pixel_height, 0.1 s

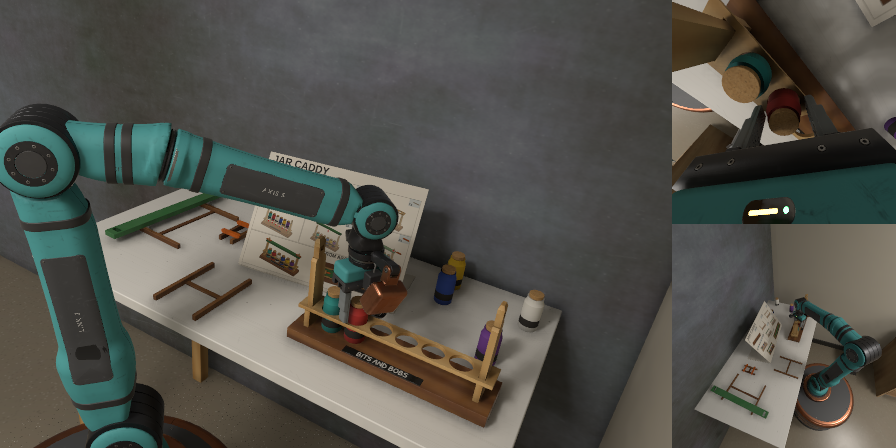R 106 642 904, 0 100 0, 86 0 50, 56. Camera 735, 4 44 89, 100 -10 0

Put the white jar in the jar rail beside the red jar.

R357310096500500500500
